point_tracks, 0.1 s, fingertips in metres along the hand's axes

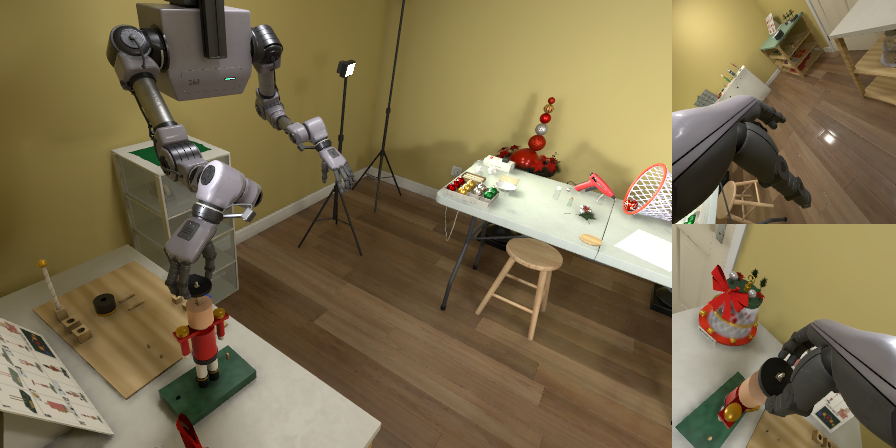R -294 126 842, -11 87 48, -45 39 -81, 55, tips 14 8 124, 23 78 125, 5 76 125, -12 43 55, -28 40 50. L -8 -148 1529, 8 85 52, -64 -36 68, 96, tips 15 12 123, 26 -105 124, 5 -106 125, -16 -106 122, -40 -102 103. Base. Camera 898, 7 -85 -51
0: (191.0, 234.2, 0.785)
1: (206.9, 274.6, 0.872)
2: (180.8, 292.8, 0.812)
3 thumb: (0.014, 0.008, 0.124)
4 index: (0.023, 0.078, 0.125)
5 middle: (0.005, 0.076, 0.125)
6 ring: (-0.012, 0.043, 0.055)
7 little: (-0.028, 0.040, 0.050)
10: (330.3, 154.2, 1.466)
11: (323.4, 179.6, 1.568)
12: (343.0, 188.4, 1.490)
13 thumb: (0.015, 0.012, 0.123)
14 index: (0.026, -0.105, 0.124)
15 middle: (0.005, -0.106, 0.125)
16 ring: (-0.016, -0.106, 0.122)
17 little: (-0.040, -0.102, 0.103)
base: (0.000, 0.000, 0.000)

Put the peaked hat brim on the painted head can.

0: (191.4, 236.7, 0.788)
1: (204.7, 278.5, 0.869)
2: (183.9, 293.1, 0.821)
3 thumb: (0.013, 0.017, 0.124)
4 index: (0.023, 0.077, 0.125)
5 middle: (0.005, 0.069, 0.122)
6 ring: (-0.012, 0.043, 0.056)
